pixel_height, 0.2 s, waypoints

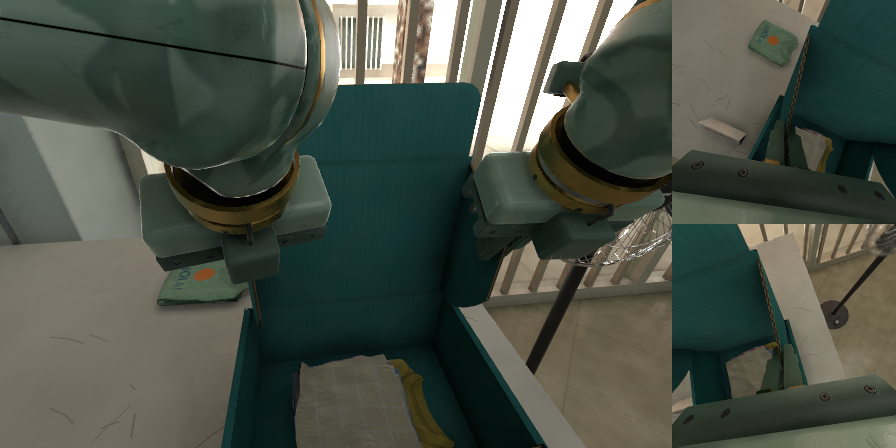R 159 180 265, -2 85 53, 100 0 5, 2. L -83 182 238, -19 85 49, 93 0 36, 2. Base. Head -8 30. Camera 445, 0 50 87, 100 0 0

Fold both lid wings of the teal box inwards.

R487246265499503500498 L244264263500507500498 B500500500
